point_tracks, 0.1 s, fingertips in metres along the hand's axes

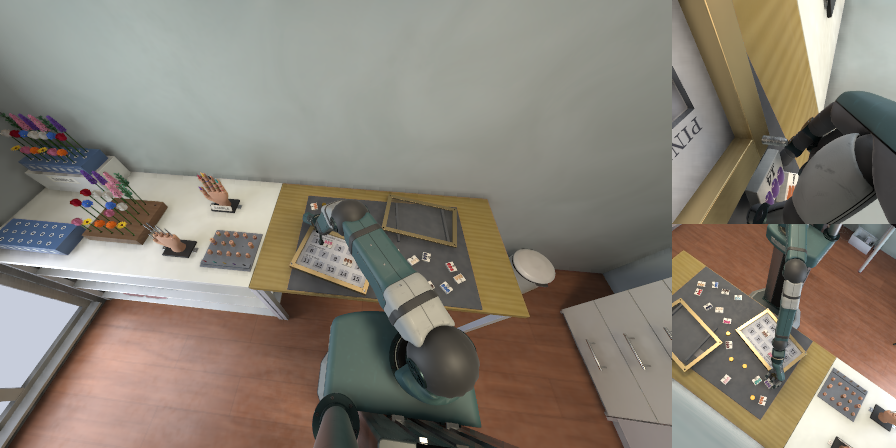R -104 -26 1148, 26 -6 96, -92 -33 22, 26, tips 15 18 125, 15 74 125, 6 44 74. Base. Camera 967, 0 -56 -83
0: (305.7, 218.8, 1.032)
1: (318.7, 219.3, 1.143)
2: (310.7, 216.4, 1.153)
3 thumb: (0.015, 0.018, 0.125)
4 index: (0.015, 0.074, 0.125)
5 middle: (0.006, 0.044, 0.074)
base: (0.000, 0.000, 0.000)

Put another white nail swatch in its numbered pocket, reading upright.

0: (307.5, 219.8, 0.987)
1: (319.4, 219.7, 1.100)
2: (313.9, 217.7, 1.107)
3 thumb: (0.015, 0.026, 0.124)
4 index: (0.016, 0.066, 0.124)
5 middle: (0.006, 0.044, 0.071)
